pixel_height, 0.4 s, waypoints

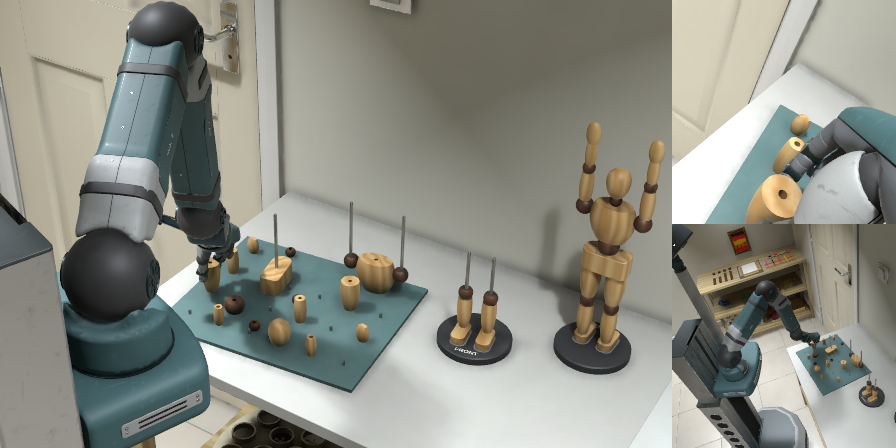R -217 1134 1628, -24 96 13, 49 0 87, 16, tips 15 24 124, 15 68 125, 6 43 66. Camera 1194, 0 54 84, 100 0 0

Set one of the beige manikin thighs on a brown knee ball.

R238248112500512499485t500510498i501490498m500501497
